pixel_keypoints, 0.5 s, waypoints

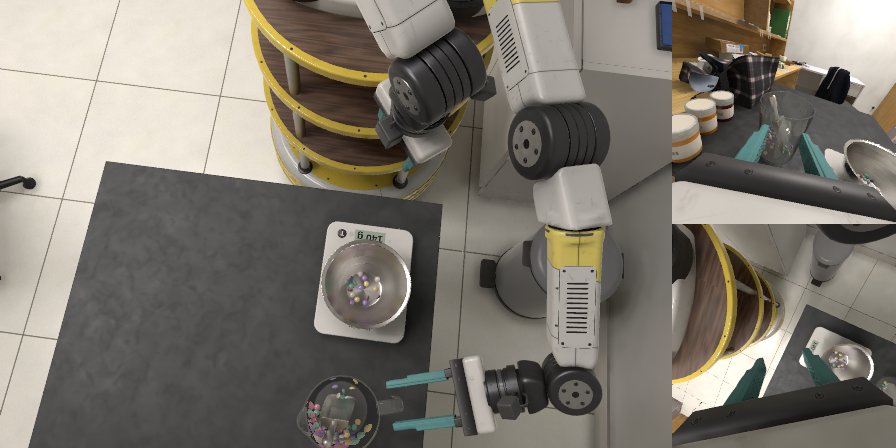R 94 -122 792, -3 11 99, 49 87 -8, 63. L 100 289 846, -93 23 28, -15 -95 27, 52. Camera 1745, 1 -27 -96

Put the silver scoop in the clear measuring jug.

R577340501548342501575412501 L672745453588726455597798454
